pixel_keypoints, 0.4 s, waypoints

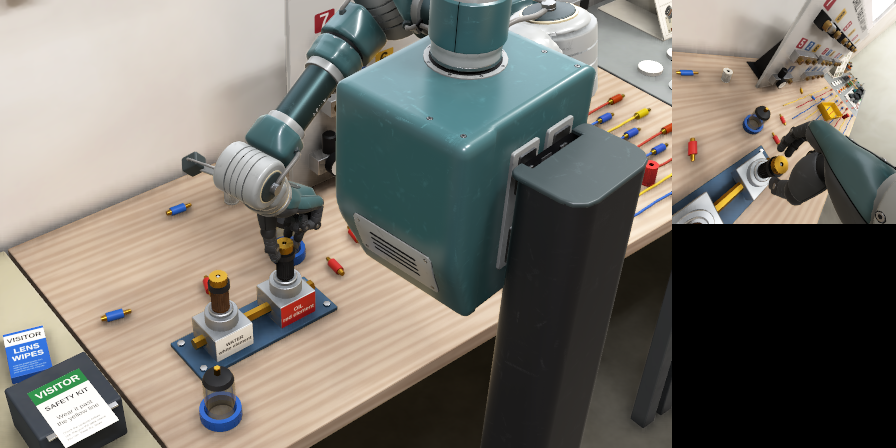R -76 27 1543, 0 78 62, 46 -56 69, 38, tips 15 21 124, 24 74 125, 7 74 126, -10 41 60, -22 41 54. Base. Camera 1136, 1 -78 -63

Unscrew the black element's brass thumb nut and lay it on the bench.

R445428501427529511468522491t500500500i500500500m500500500r500499506l501498504 B500500500
